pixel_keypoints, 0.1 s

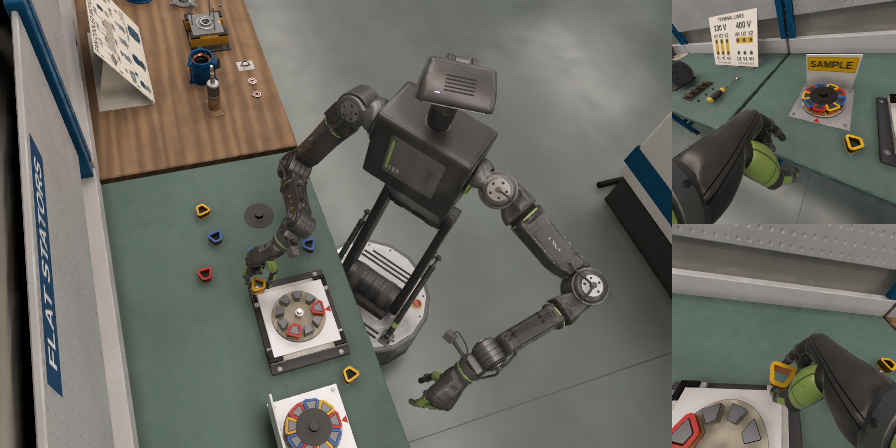R -217 170 1569, -10 86 49, -99 -5 -11, 20, tips 15 23 124, 15 70 125, 6 45 63, -10 43 56, -22 42 51. L 210 430 1438, -48 28 83, 49 -70 52, 29, tips 15 -16 125, 15 -77 125, 6 -43 74, -10 -40 66, -21 -39 60. Base. Camera 1551, 12 -53 -84

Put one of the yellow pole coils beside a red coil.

R439553495440607494432606496t501514497i502487497m500500500r499500500l501499501 L610744500583737499577757502t500500500i500500500m500500500r500500500l500500500 B500500500
